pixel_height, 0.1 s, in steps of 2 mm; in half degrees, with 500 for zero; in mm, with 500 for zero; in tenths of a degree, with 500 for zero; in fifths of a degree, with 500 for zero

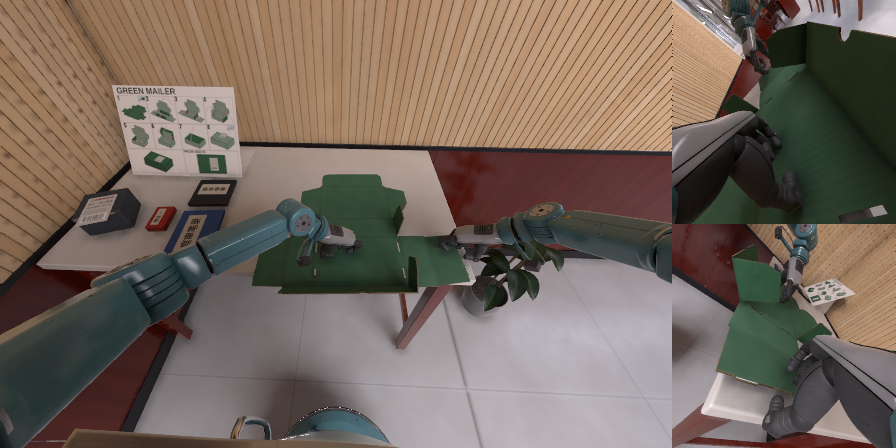R 332 571 389, -9 99 9, -91 -11 40, 26, tips 16 19 106, 16 75 108, 6 43 74. L 12 581 393, -2 99 10, -96 1 -27, 23, tips 15 -20 106, 17 -72 106, 6 -43 72. Base. Head 3 49. Camera 1359, 0 75 66, 100 0 0

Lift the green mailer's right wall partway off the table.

R452254390500500500500t500500500i500500500m500500500 L339257383499500500502t501501501i500498502m500500500 B500500500 E500500
